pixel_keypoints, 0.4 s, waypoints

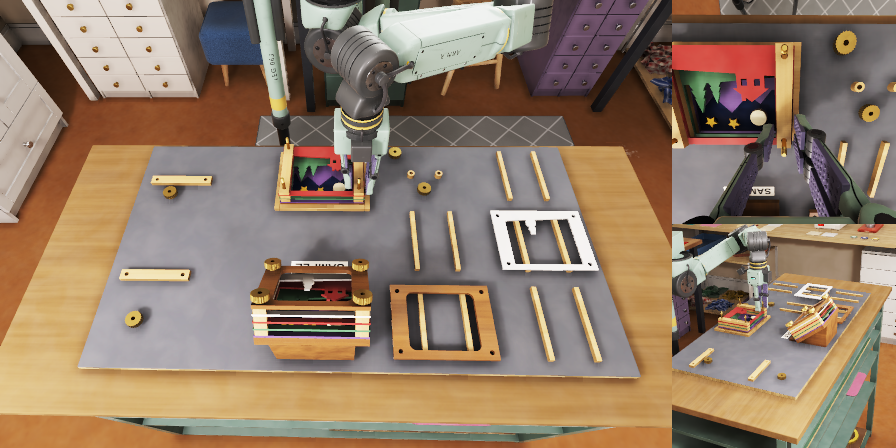R 42 -82 732, 2 53 85, 100 1 -3, 25. Base. Camera 1508, -2 -53 -85

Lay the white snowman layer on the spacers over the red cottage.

R527328436512409444537408445 B500500500
